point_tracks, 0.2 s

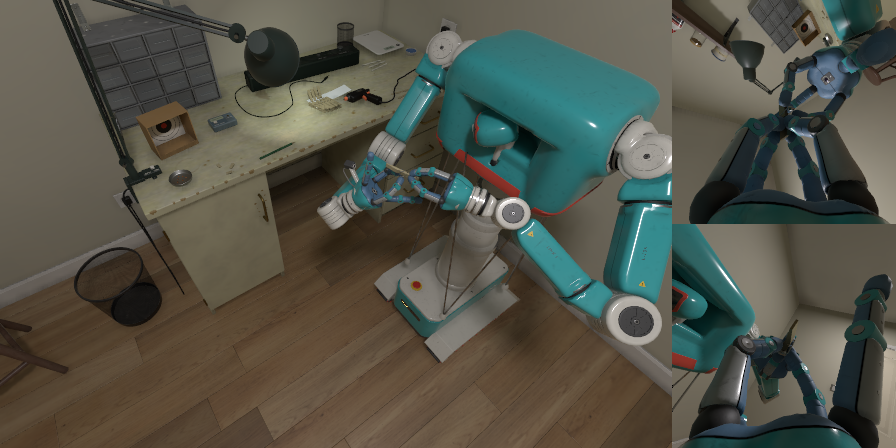R 146 -108 819, 71 -36 -60, -10 80 -60, 8, tips 0 -12 121, 93 0 111, 0 10 121, -95 0 109. L 175 -105 800, -89 -39 23, -3 56 83, 4, tips 0 8 122, 5 0 122, 0 -9 123, -5 0 123. Camera 1540, 1 -64 -77
0: (359.3, 197.4, 0.891)
1: (398.4, 171.8, 0.828)
2: (398.6, 180.7, 0.811)
3: (0.000, -0.012, 0.121)
4: (0.093, 0.000, 0.111)
5: (0.000, 0.010, 0.121)
6: (-0.095, 0.000, 0.109)
10: (465.1, 196.2, 0.772)
11: (411.9, 179.9, 0.810)
12: (414.1, 172.9, 0.790)
13: (0.000, 0.008, 0.122)
14: (0.005, 0.000, 0.122)
15: (0.000, -0.009, 0.123)
16: (-0.005, 0.000, 0.123)

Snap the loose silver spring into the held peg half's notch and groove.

0: (359.3, 197.3, 0.891)
1: (398.5, 171.7, 0.827)
2: (398.6, 180.6, 0.810)
3: (0.000, -0.011, 0.121)
4: (0.095, 0.000, 0.109)
5: (0.000, 0.008, 0.121)
6: (-0.096, 0.000, 0.108)
10: (465.1, 195.9, 0.772)
11: (412.1, 179.0, 0.808)
12: (414.0, 173.1, 0.791)
13: (0.001, -0.018, 0.102)
14: (-0.024, 0.003, 0.097)
15: (0.002, 0.025, 0.093)
16: (0.027, 0.003, 0.094)
